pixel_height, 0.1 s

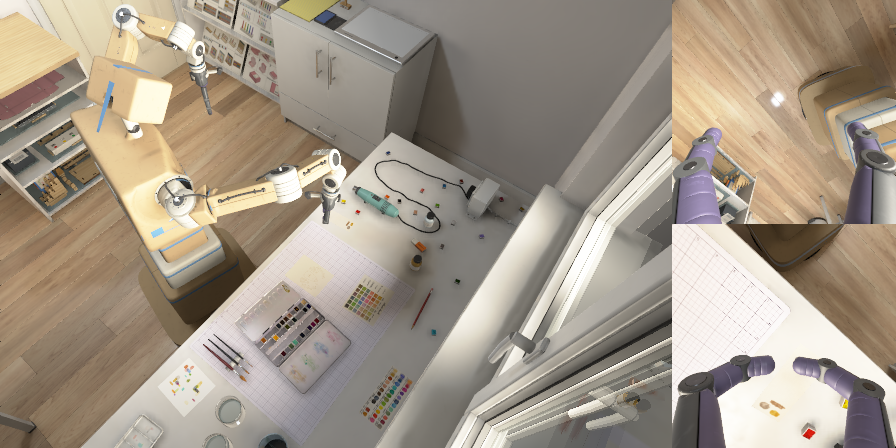R -11 1361 929, -14 99 0, -2 0 100, 16, tips 0 -16 130, 0 16 130. L -493 1215 1392, 0 100 0, 30 0 -95, 126, tips 0 75 146, 0 -74 147. Base. Camera 1406, 2 84 55, 100 -2 0

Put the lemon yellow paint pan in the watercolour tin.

R323215045500500500500t500500500i500500500 L206098191500500500500 B498501508
